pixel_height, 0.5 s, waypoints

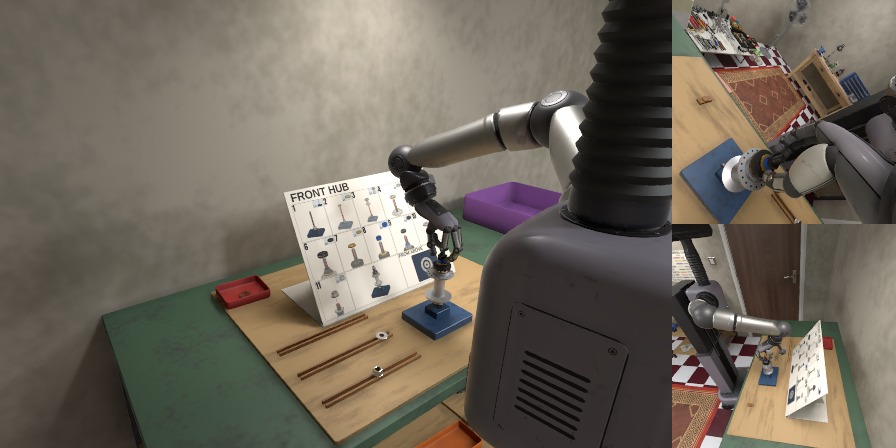R 213 377 781, 0 100 -1, 67 0 -75, 26, tips 12 20 104, 20 58 105, 6 58 105, -8 34 55. Base. Camera 549, 0 37 93, 100 1 0

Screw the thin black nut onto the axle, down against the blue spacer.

R441253171500498500491t500504500i500495500m500495500r500500500 B500500500
